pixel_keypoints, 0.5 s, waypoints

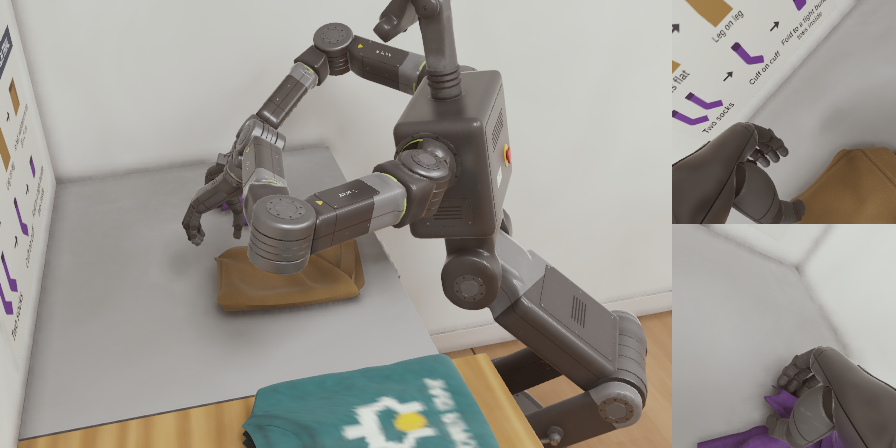R -263 -48 1972, 4 86 50, -83 -25 49, 37, tips 15 22 124, 21 74 125, 4 74 125, -13 73 122, -28 75 110. L -229 18 1619, 5 86 50, 100 -3 -5, 56, tips 15 -11 124, 21 -83 125, 4 -83 125, -13 -83 122, -28 -85 109. Base. Camera 1746, -5 -86 -50

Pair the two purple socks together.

R385403501393472505387469496t504543485i499474493m500484496r500491500l500492500 L375431500403511500361513500t500500500i500501500m500500500r500500500l500500500 B500500500
